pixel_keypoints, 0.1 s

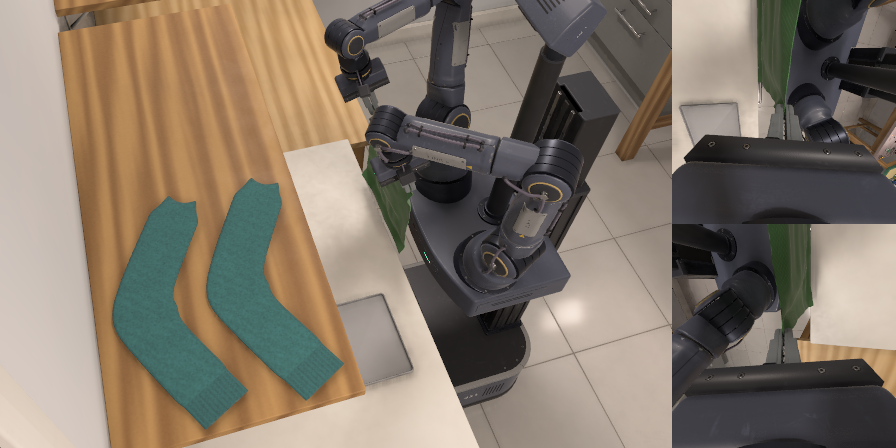R 88 -275 1638, 31 52 80, -91 40 9, 2. L 158 -84 1504, 28 44 86, 91 -41 -9, 2. Base. Camera 1466, 3 -57 -82

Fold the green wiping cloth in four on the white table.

R523276504543323503538327503 L561400504580437503573442503
